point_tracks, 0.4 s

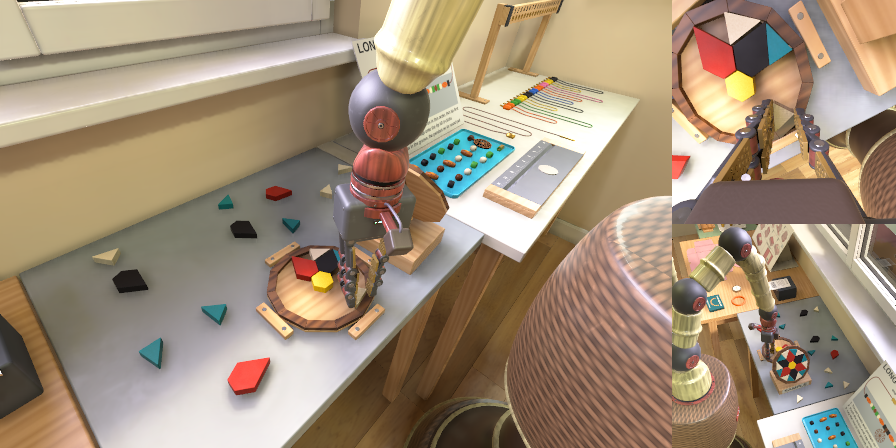R 38 96 527, -6 77 64, 96 -14 25, 25. Camera 1202, 5 -77 -64
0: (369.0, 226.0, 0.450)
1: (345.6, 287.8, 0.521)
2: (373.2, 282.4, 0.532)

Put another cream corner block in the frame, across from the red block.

0: (369.1, 226.7, 0.450)
1: (341.0, 289.0, 0.520)
2: (377.7, 282.0, 0.535)
